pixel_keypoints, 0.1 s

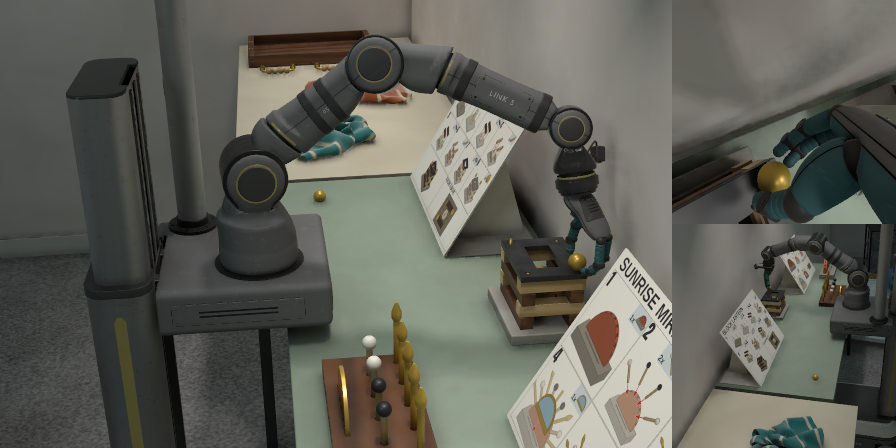R 393 54 1516, -14 73 67, 46 64 -61, 35, tips 12 15 104, 18 63 105, 3 63 106. Base. Camera 836, -3 -91 -42

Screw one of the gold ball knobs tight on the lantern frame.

R772461506729535497755561505t500500500i500499500m500500500 B500500500
